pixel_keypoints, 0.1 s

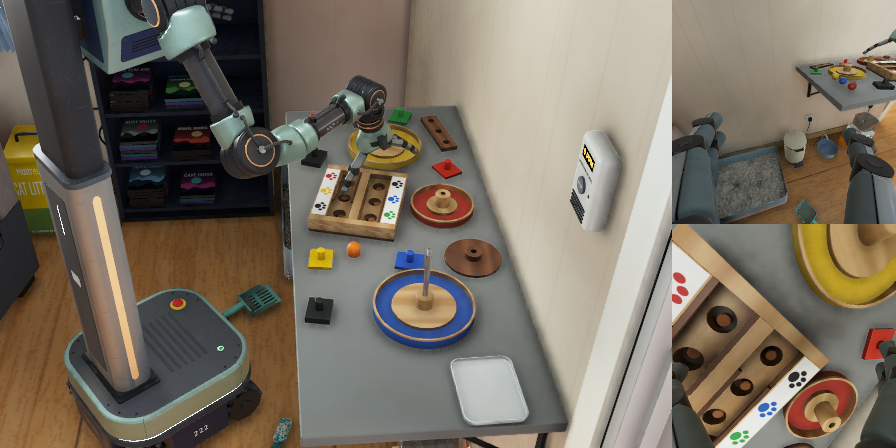R 105 -123 1993, 17 68 71, 80 -52 31, 126, tips 0 -102 125, 12 99 131, -12 100 130. L -336 -572 2416, 92 37 8, -21 67 -71, 126, tips 0 75 145, 12 -74 147, -12 -74 147. Base. Camera 1213, 0 -78 -63

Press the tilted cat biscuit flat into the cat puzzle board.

R535372507518452507565406506i500503497m500502498 L345181500376224500391186500 B500500500
